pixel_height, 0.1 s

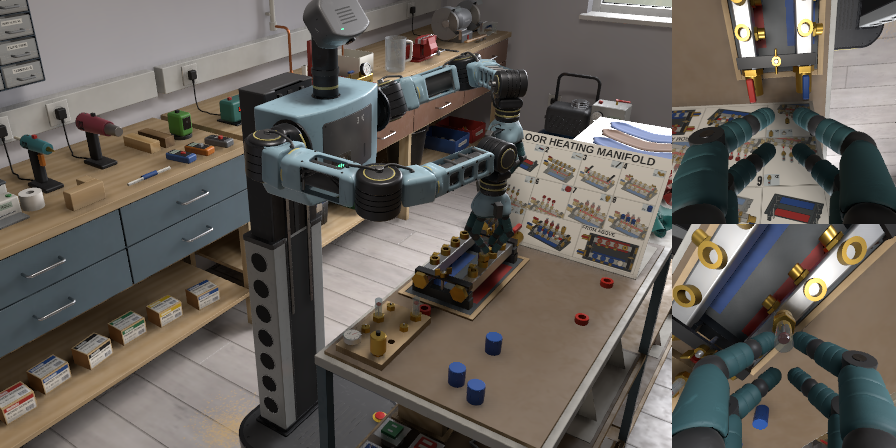R 333 751 1340, 0 100 0, 99 0 12, 12, tips 19 -14 131, 19 14 131, -19 11 130, -19 -10 130. L 404 658 1557, 0 100 0, -75 0 66, 15, tips 19 15 131, 19 -16 131, -19 -15 131, -19 16 131. Base. Camera 889, -1 46 89, 100 2 0

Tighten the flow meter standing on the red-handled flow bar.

R482243138500565500488t500518491i500474485m500477487r500523486 L501169230t500500500i500500500m500500500r500500500 B500500500
